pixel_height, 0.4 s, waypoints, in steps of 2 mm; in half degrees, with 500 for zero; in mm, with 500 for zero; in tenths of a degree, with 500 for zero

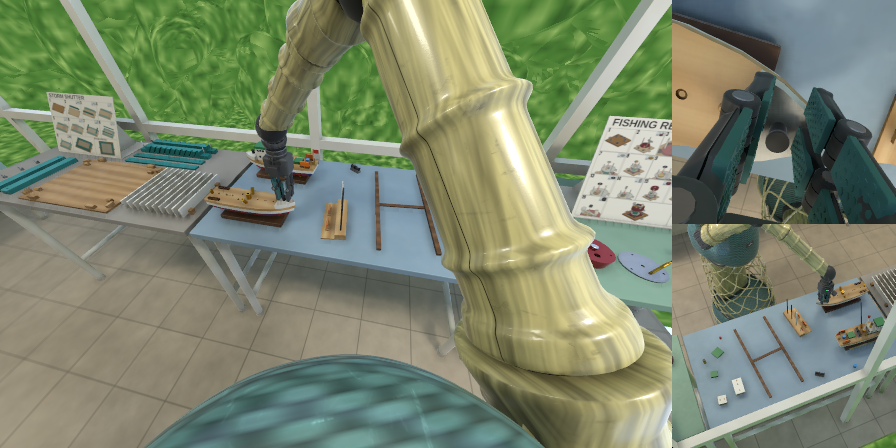R -182 485 643, 0 100 -1, 98 0 -21, 24. Base. Camera 1408, 0 71 71, 100 0 0

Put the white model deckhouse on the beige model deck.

R279171505500499500500
